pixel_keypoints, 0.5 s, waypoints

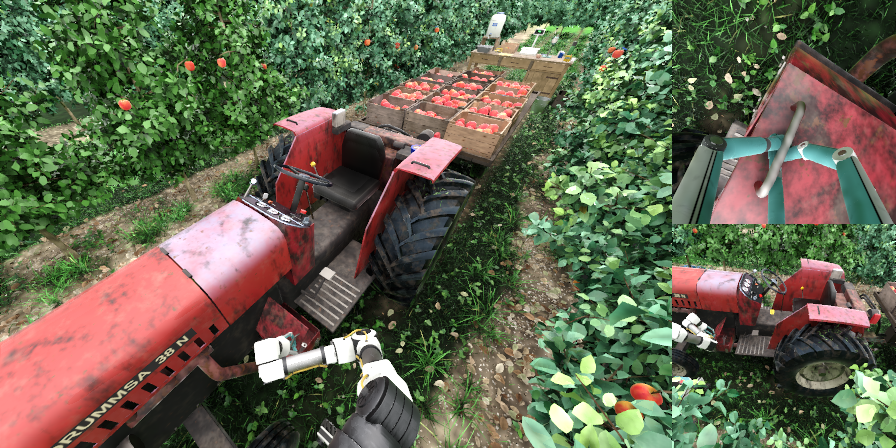R -203 569 1140, 17 39 91, -82 -45 35, 8, tips 0 3 194, -17 3 191, -4 -10 195. Base. Head -52 44. Camera 1863, 0 -71 -70

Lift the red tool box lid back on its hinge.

R433709452454702454437683471t500534480i474472475m551488469 B500500500
